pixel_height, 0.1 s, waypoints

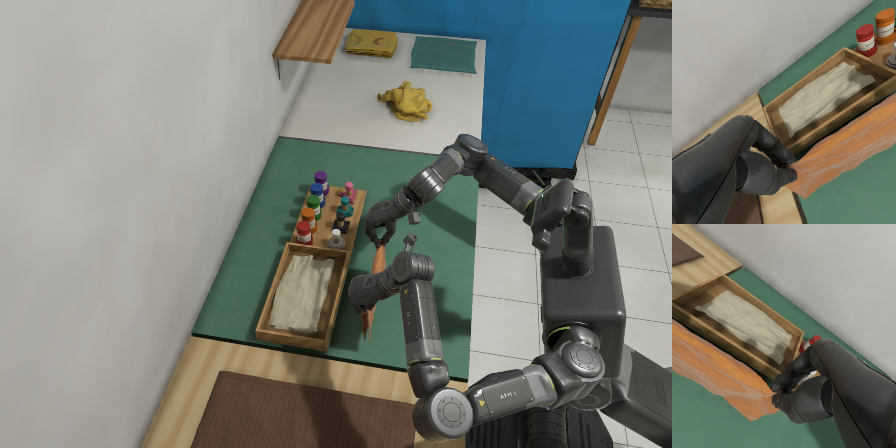R 104 1170 1095, -2 100 -7, -98 0 18, 0, tips 15 38 124, 23 49 125, 7 50 125, -10 43 56, -22 42 51. L 62 1172 886, 2 100 7, 97 -1 -23, 0, tips 16 -38 126, 24 -52 126, 7 -50 126, -11 -43 56, -22 -42 51. Base. Camera 1327, -1 71 71, 100 1 0

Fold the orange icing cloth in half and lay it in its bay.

R373241151500500500501t504533484i495483492m497485491r500500500l501498501 L359304150500500500501t504462481i495518491m497517489r500500500l501501500 B500501500
